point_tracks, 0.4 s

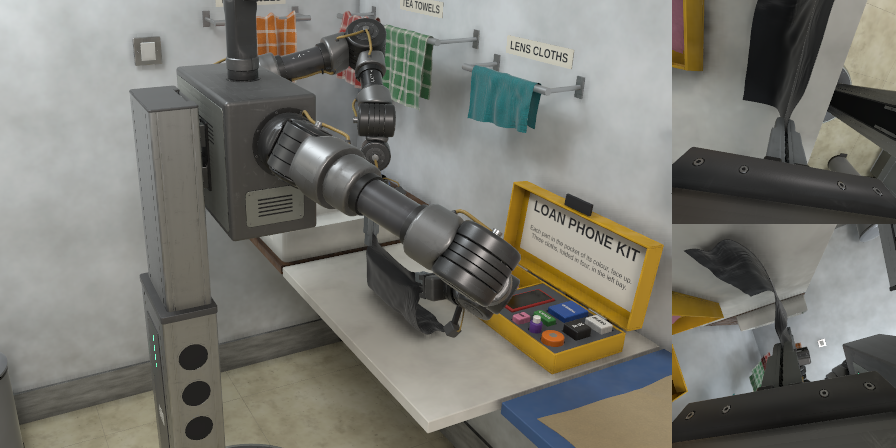R 183 113 1546, -44 -9 89, -90 9 -43, 2. L 83 38 1743, -4 96 28, -89 10 -44, 2. Base. Camera 1648, 1 -92 -39
0: (454.7, 285.6, 1.439)
1: (425.9, 275.6, 1.551)
2: (417.2, 276.9, 1.541)
10: (372.2, 190.1, 1.709)
11: (365.6, 239.4, 1.738)
12: (373.6, 238.4, 1.748)
base: (0.000, 0.000, 0.000)

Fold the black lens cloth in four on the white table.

0: (442.4, 298.5, 1.438)
1: (413.9, 289.8, 1.549)
2: (405.8, 290.8, 1.541)
10: (362.3, 202.6, 1.710)
11: (355.0, 251.5, 1.739)
12: (362.5, 250.8, 1.748)
